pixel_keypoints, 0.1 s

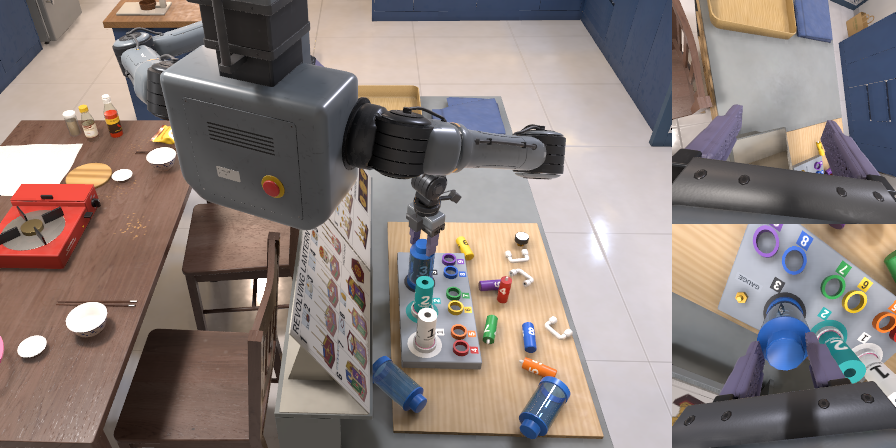R 234 56 1645, 2 76 65, 61 50 -61, 50. L -74 -423 1796, 56 34 76, 82 -12 -56, 94. Base. Camera 1304, -2 -76 -65

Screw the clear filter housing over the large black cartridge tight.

R589478500573523495598535506 L449251500 B500500500
